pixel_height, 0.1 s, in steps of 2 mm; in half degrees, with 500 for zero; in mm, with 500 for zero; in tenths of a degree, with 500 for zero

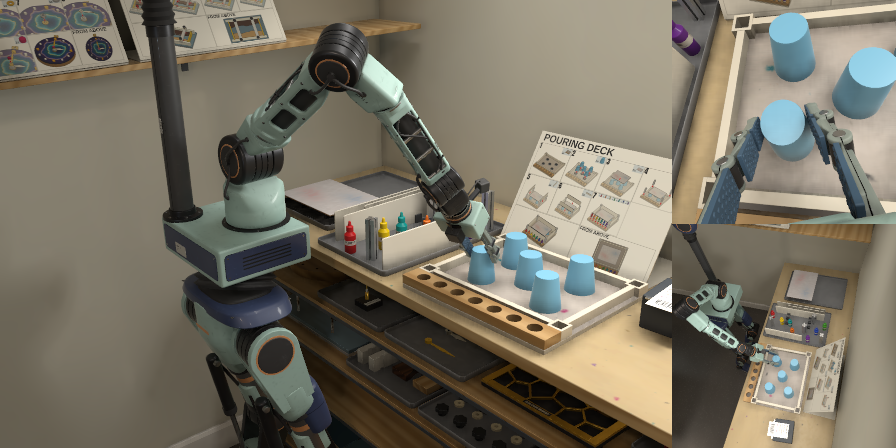R 303 703 1566, 39 76 51, 80 0 -60, 50. Base. Camera 1647, -1 37 93, 100 4 0

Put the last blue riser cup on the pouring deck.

R480251472500500500498 B500500500
